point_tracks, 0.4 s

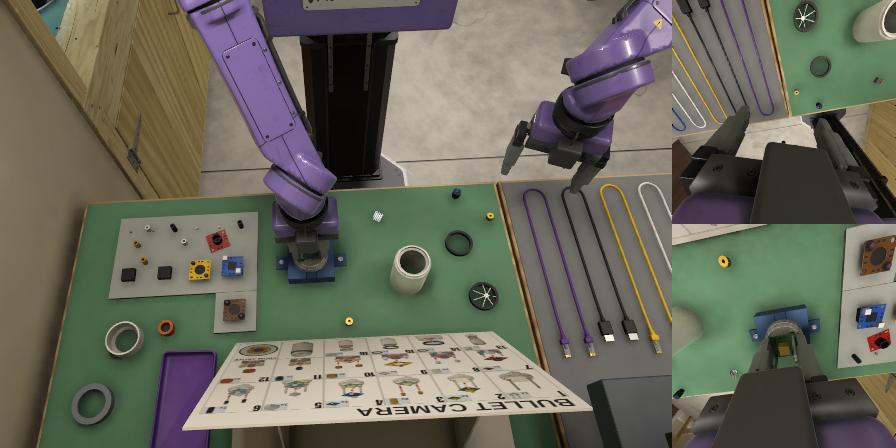R -44 40 810, 1 47 88, -100 7 -2, 35. L 314 -78 743, 0 47 88, -94 -29 16, 94. Base. Camera 796, 0 -46 -89
0: (303.8, 211.6, 0.704)
1: (325.2, 245.8, 0.811)
2: (292.0, 248.1, 0.810)
10: (574.9, 120.7, 0.636)
11: (503.6, 161.9, 0.752)
12: (579.1, 182.2, 0.734)
base: (0.000, 0.000, 0.000)

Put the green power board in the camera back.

0: (304.0, 213.0, 0.708)
1: (324.4, 247.0, 0.814)
2: (293.1, 249.1, 0.813)
10: (574.8, 120.7, 0.636)
11: (503.5, 161.9, 0.752)
12: (579.0, 182.2, 0.734)
